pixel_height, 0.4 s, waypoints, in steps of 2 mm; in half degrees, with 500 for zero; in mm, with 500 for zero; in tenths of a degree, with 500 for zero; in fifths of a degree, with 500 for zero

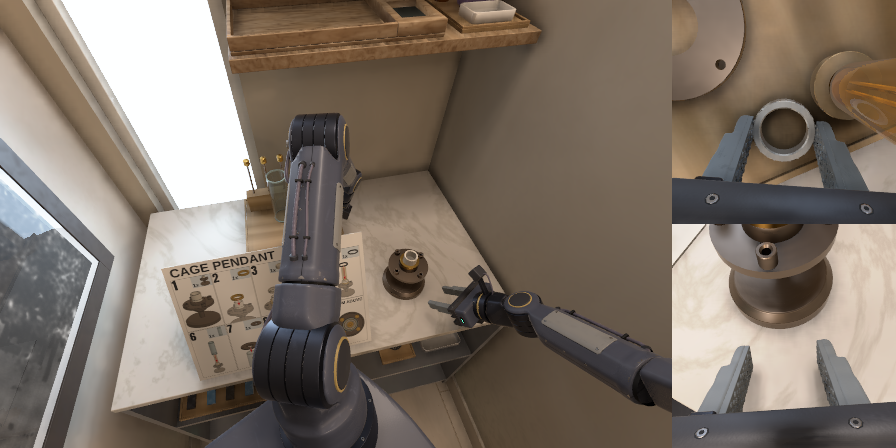R 271 749 378, -47 71 52, 74 0 68, 50. L -20 783 645, -20 98 6, 31 1 95, 47. Base. Head 54 50. Camera 1541, 0 77 64, 100 0 0

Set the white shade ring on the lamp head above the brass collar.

R440296396 L342223404501507500496 B500500500 E499500
